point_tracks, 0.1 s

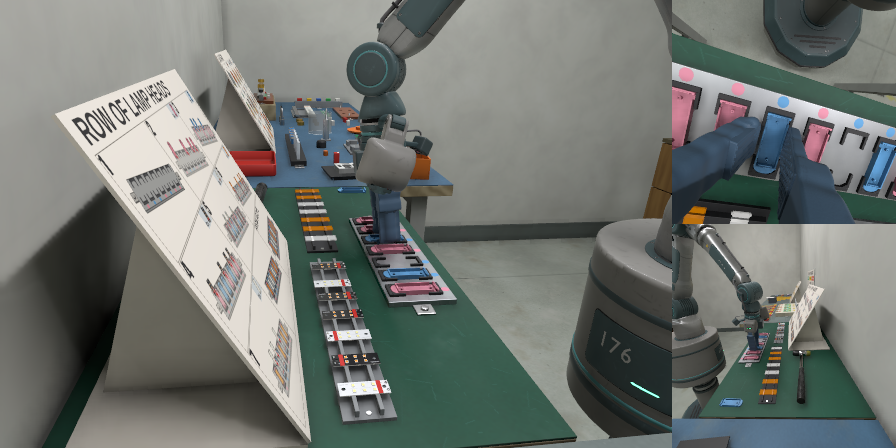R 84 15 777, 9 97 24, 14 22 -96, 24. Base. Camera 310, 2 -94 -35
0: (382.5, 156.7, 0.748)
1: (384.7, 229.4, 0.798)
2: (391.5, 236.2, 0.756)
base: (0.000, 0.000, 0.000)

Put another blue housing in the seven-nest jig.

0: (382.6, 151.9, 0.746)
1: (384.8, 225.2, 0.795)
2: (391.7, 231.7, 0.752)
